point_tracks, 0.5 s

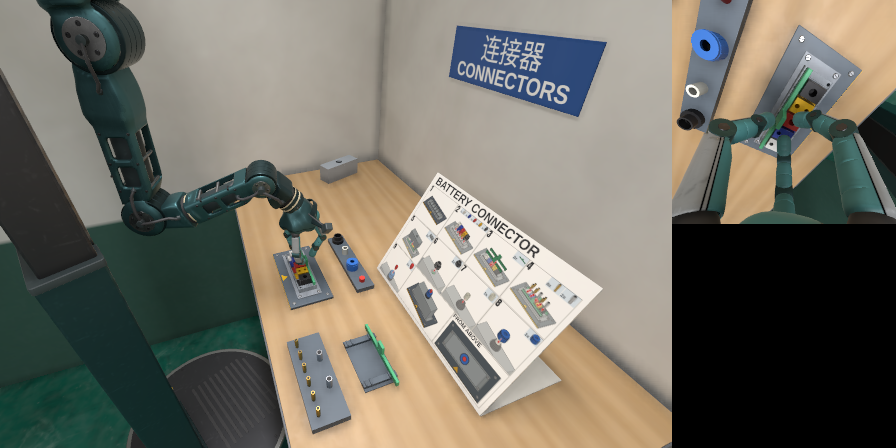R -83 78 881, 5 83 56, -94 23 -26, 26, tips 0 -21 152, 18 11 152, -19 11 153. Base. Camera 1432, -2 -83 -56
0: (297.9, 214.2, 0.814)
1: (311.4, 250.9, 0.887)
2: (294.3, 255.3, 0.876)
3: (0.000, -0.021, 0.152)
4: (0.018, 0.011, 0.152)
5: (-0.019, 0.011, 0.153)
base: (0.000, 0.000, 0.000)

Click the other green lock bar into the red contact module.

0: (303.5, 213.9, 0.787)
1: (314.4, 249.9, 0.867)
2: (301.3, 258.7, 0.840)
4: (0.018, 0.010, 0.152)
